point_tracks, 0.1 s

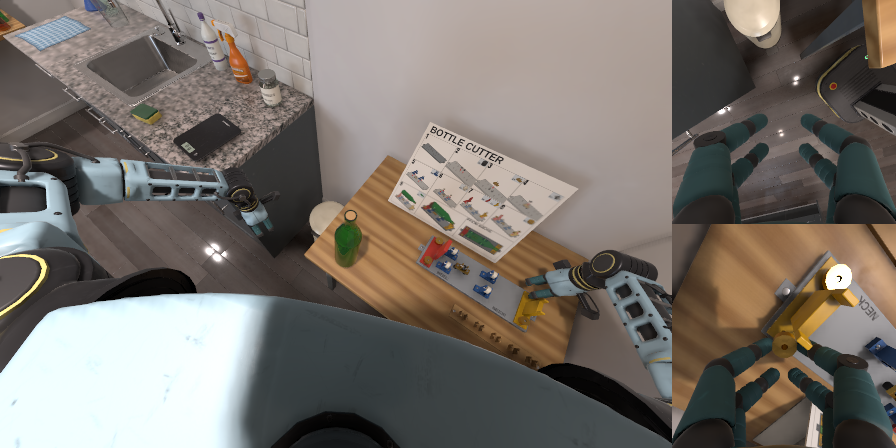R 599 194 668, 0 45 89, -100 7 -4, 21, tips 19 -18 131, 19 20 131, -19 12 129, -19 -13 130. L -245 3 749, 0 44 90, 53 76 -37, 33, tips 19 25 131, 19 -25 131, -19 -25 131, -19 25 131. Base. Camera 744, 0 -45 -89
0: (574.4, 279.2, 0.561)
1: (542.6, 287.5, 0.669)
2: (529.2, 288.7, 0.668)
3: (0.019, -0.018, 0.131)
4: (0.019, 0.020, 0.131)
5: (-0.019, 0.012, 0.129)
6: (-0.019, -0.013, 0.130)
10: (249.3, 205.6, 0.641)
11: (264.9, 230.1, 0.739)
12: (258.3, 218.0, 0.759)
13: (0.019, 0.025, 0.131)
14: (0.019, -0.025, 0.131)
15: (-0.019, -0.025, 0.131)
16: (-0.019, 0.025, 0.131)
base: (0.000, 0.000, 0.000)

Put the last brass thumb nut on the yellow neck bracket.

0: (572.8, 279.6, 0.564)
1: (539.0, 288.0, 0.672)
2: (530.5, 288.7, 0.671)
3: (0.019, -0.015, 0.130)
4: (0.019, 0.016, 0.130)
5: (-0.019, 0.015, 0.130)
6: (-0.019, -0.016, 0.131)
10: (249.2, 205.6, 0.642)
11: (264.9, 230.1, 0.739)
12: (258.3, 217.9, 0.759)
